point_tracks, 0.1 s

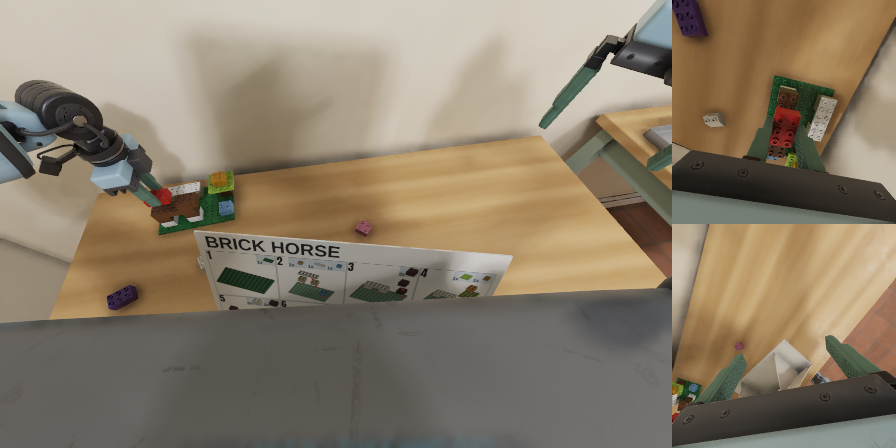R 324 -107 288, 0 49 87, 80 53 -30, 110. L -410 -67 537, 0 49 87, -24 -85 48, 31. Base. Head -3 60. Camera 549, 0 -50 -87
0: (754.9, 8.6, 0.184)
1: (545.7, 114.1, 0.307)
2: (667.5, 159.1, 0.269)
10: (109.4, 154.0, 0.432)
11: (154.7, 184.9, 0.549)
12: (152.0, 202.4, 0.525)
base: (0.000, 0.000, 0.000)
head: (-0.052, 1.052)

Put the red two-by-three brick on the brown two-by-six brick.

10: (109.2, 154.8, 0.434)
11: (154.0, 190.5, 0.544)
12: (152.9, 197.5, 0.534)
